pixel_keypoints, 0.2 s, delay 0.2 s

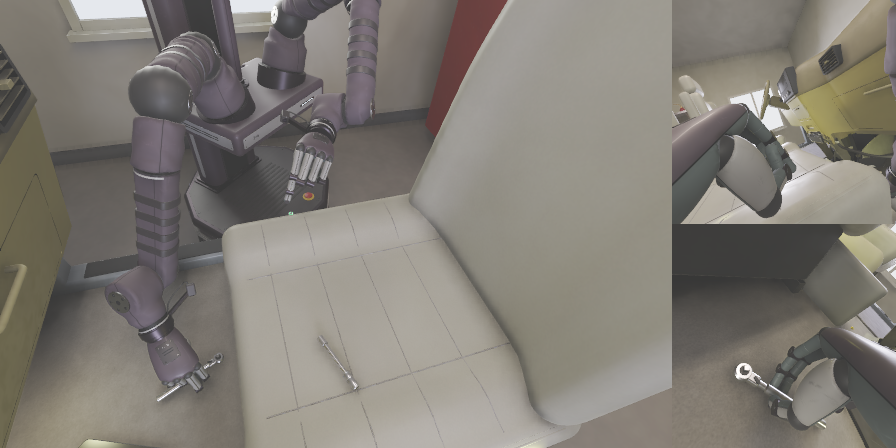R -317 337 766, -4 68 73, 65 58 -50, 7, tips 15 30 139, 23 51 140, 6 51 140, -9 34 60, -22 33 55. L -94 -55 671, -36 93 0, -12 -4 99, 0, tips 22 -47 90, 15 -43 141, 6 -35 80, -9 -32 71, -22 -32 63. Camera 820, 4 -67 -74

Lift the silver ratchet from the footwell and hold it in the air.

R334656442353686448355698449t503525491i498489495m500487493r499502497l499501498 L473375498451459498451458498t500500500i500500500m500500501r500500500l500500500
